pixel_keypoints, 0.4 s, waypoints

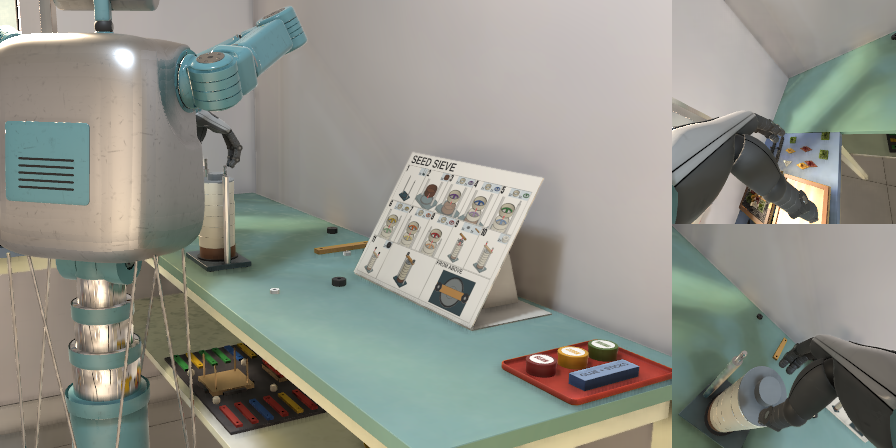R -294 -149 1918, -1 98 21, 88 -9 47, 66, tips 15 6 124, 24 87 125, 6 87 125. L -751 -273 2061, 0 98 21, -28 20 -94, 96, tips 15 12 123, 24 -106 124, 7 -106 125. Base. Camera 1273, 0 -98 -21

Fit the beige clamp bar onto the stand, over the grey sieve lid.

R383309515370384515398381515t500507500i500493500m500493500 L210273500t500500500i500500500m500500500 B500500500
